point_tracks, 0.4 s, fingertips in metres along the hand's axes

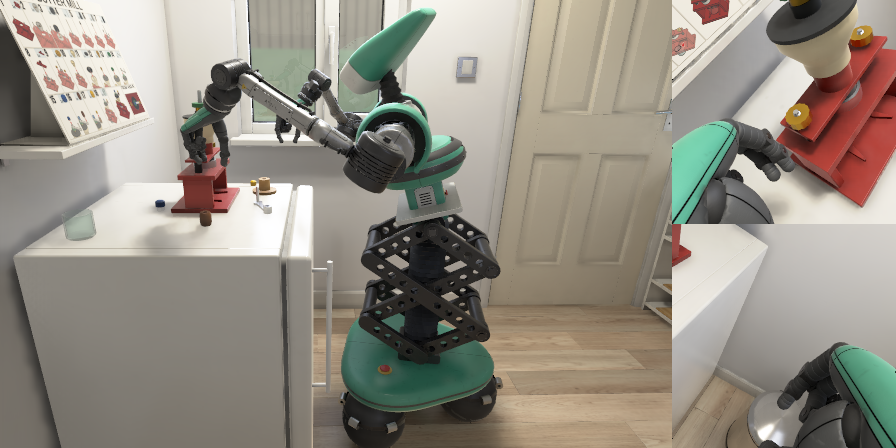R -161 -286 1512, -2 98 20, -100 -1 -4, 17, tips 15 24 124, 15 70 125, 7 43 74, -10 41 66, -21 39 60. L -284 -150 1027, 4 88 48, 90 18 -41, 50, tips 15 -14 125, 24 -79 126, 6 -79 125, -10 -41 66, -22 -39 60. Base. Camera 1219, 2 -94 -35
0: (287.1, 101.5, 1.488)
1: (292.7, 138.3, 1.513)
2: (281.7, 138.1, 1.511)
3 thumb: (0.015, 0.024, 0.124)
4 index: (0.015, 0.070, 0.125)
5 middle: (0.007, 0.043, 0.074)
6 ring: (-0.010, 0.041, 0.066)
7 little: (-0.021, 0.039, 0.060)
10: (201.3, 105.2, 0.969)
11: (223.2, 159.5, 1.012)
12: (199.2, 155.9, 1.041)
13 thumb: (0.015, -0.014, 0.125)
14 index: (0.024, -0.079, 0.126)
15 middle: (0.006, -0.079, 0.125)
16 ring: (-0.010, -0.041, 0.066)
17 little: (-0.022, -0.039, 0.060)
base: (0.000, 0.000, 0.000)

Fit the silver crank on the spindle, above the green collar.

0: (287.1, 101.6, 1.488)
1: (292.7, 138.4, 1.513)
2: (281.7, 138.2, 1.511)
3 thumb: (0.015, 0.025, 0.124)
10: (238.0, 130.9, 1.023)
11: (258.9, 180.3, 1.072)
12: (234.4, 176.9, 1.097)
17 little: (-0.021, -0.039, 0.060)
